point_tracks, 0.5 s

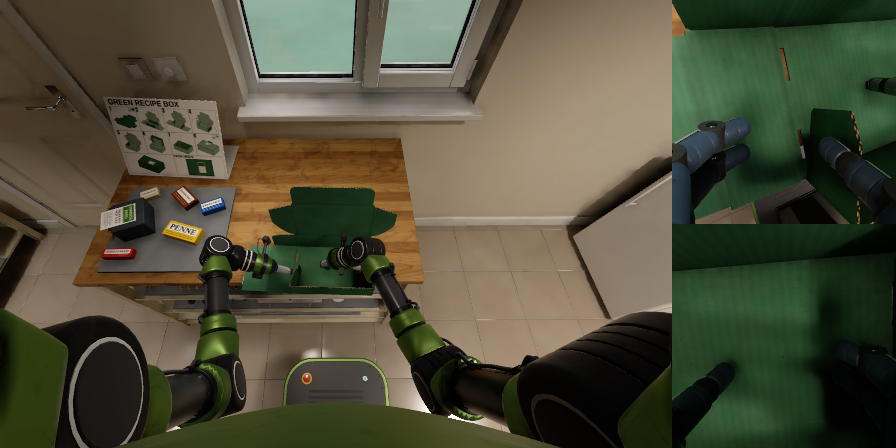R 20 148 991, 3 34 94, 100 1 -3, 78, tips 0 -48 145, 12 47 147, -12 47 146. L -176 150 949, 37 28 89, 90 13 -42, 53, tips 0 36 146, 12 -34 147, -12 -34 146. Base. Head 0 60. Camera 1772, 0 -50 -86
0: (340.4, 258.4, 0.878)
1: (326.5, 266.3, 0.993)
2: (355.1, 266.6, 0.989)
3: (0.000, -0.048, 0.145)
4: (0.012, 0.047, 0.147)
5: (-0.012, 0.047, 0.146)
10: (259.0, 263.0, 0.843)
11: (290.5, 271.0, 0.934)
12: (272.1, 266.6, 0.965)
13: (0.000, 0.036, 0.146)
14: (0.012, -0.034, 0.147)
15: (-0.012, -0.034, 0.146)
base: (0.000, 0.000, 0.000)
head: (-0.001, 1.046)

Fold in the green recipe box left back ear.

0: (339.5, 260.4, 0.888)
1: (325.4, 268.3, 1.004)
2: (357.0, 268.3, 0.997)
3: (0.000, -0.057, 0.145)
5: (-0.012, 0.052, 0.146)
10: (240.4, 246.7, 0.849)
11: (274.4, 252.4, 0.942)
12: (256.4, 250.2, 0.972)
13: (0.000, 0.035, 0.146)
15: (-0.012, -0.035, 0.146)
head: (-0.003, 1.046)
